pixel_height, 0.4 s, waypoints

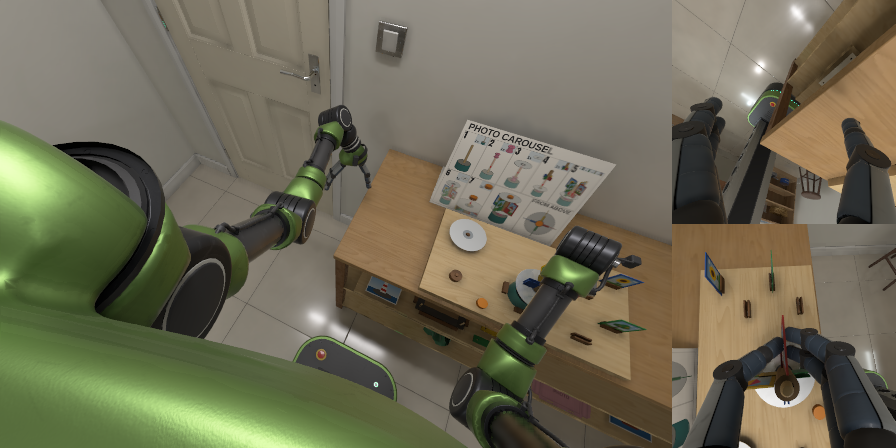R 604 668 202, 48 82 -32, -44 -9 -89, 0, tips 0 -7 145, 12 8 146, -12 7 147. L 40 772 586, -12 95 -28, 98 15 10, 126, tips 0 75 145, 12 -74 147, -12 -74 147. Base. Camera 870, 0 87 49, 100 0 0

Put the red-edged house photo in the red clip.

R573287174500500500500t500508496i500495498m500493497 L347184098 B500500500
